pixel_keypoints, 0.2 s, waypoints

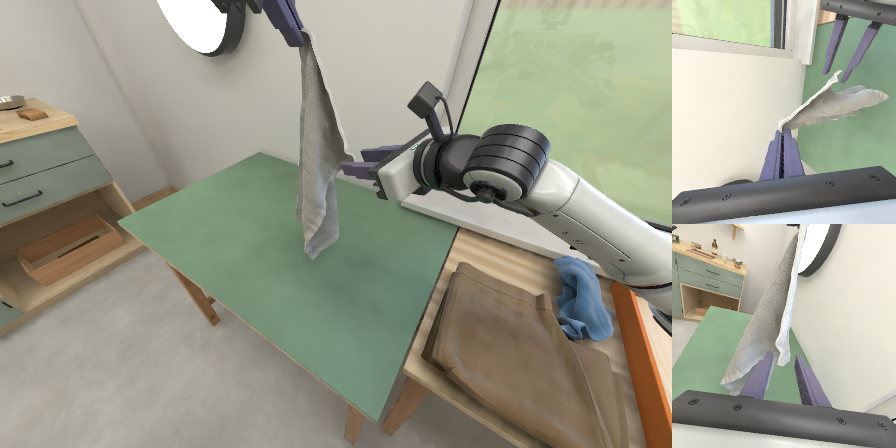R 42 -119 464, -50 -22 84, 76 -57 30, 40. L -61 -282 357, 21 -4 98, -16 98 7, 3. Base. Head 0 41. Camera 531, 0 -75 -66

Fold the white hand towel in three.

R566407501509418501532395500 L413111499457224499459205500 B500500500
